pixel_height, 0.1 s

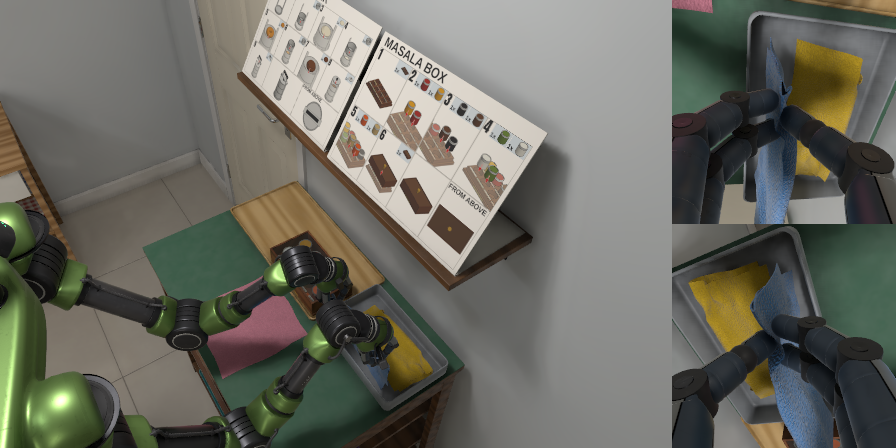R 96 1169 672, 13 99 9, -94 15 -32, 0, tips 0 -14 146, 12 1 147, -12 1 147. L 0 1169 840, 13 99 8, 81 -16 57, 0, tips 0 6 146, 12 -12 146, -12 -7 147. Base. Camera 1343, 0 72 69, 100 0 0

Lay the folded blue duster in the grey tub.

R377358161500500500501t500511495i500493497m500492497 L337301161500500500500t500492496i500504499m500509496 B500500500
